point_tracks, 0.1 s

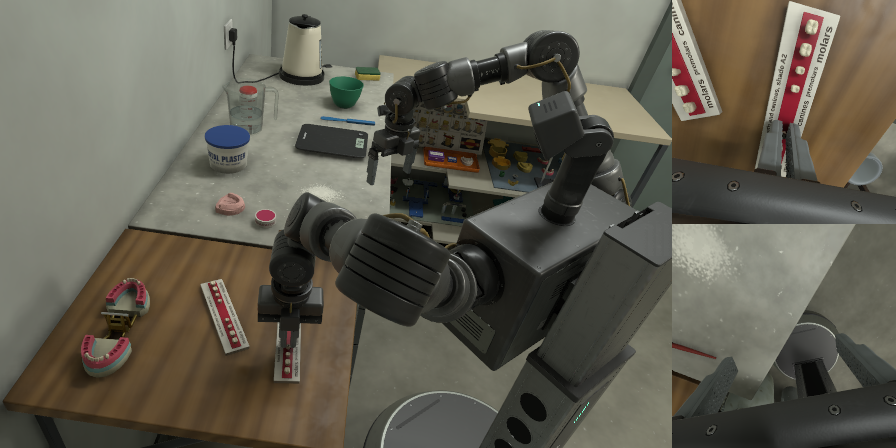R 134 -127 1248, -10 78 61, 81 -29 51, 110. L -88 215 926, -10 78 61, 99 5 9, 7. Base. Camera 774, 10 -78 -61
0: (396.9, 129.5, 1.175)
1: (368.4, 178.8, 1.215)
2: (407.6, 166.3, 1.281)
10: (290.3, 293.8, 0.852)
11: (294.8, 338.8, 0.927)
12: (280.4, 338.4, 0.925)
base: (0.000, 0.000, 0.000)

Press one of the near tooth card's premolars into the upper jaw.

10: (285.7, 285.8, 0.838)
11: (289.9, 332.3, 0.912)
12: (276.8, 331.5, 0.911)
